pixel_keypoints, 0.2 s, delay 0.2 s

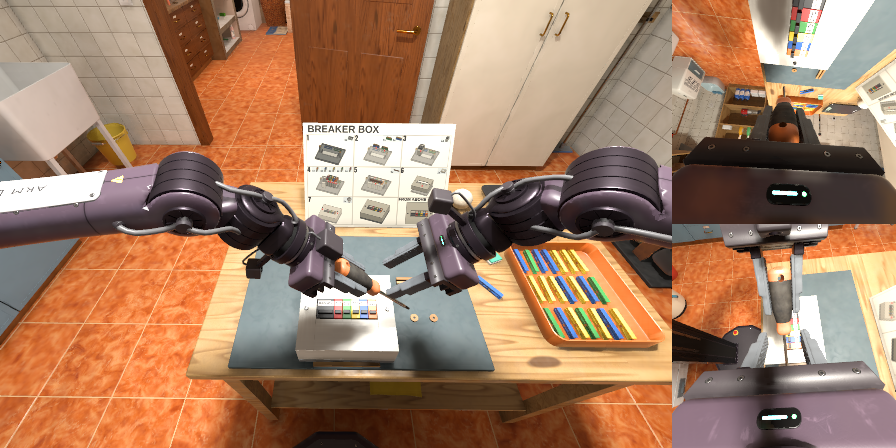R 95 86 461, -67 49 56, 1 -75 67, 46. L 35 92 468, 72 48 51, 1 -73 68, 33. Base. Camera 647, 0 -67 -74

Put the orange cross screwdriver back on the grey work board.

R622528501559604501554552501 L465532499520572477521588523
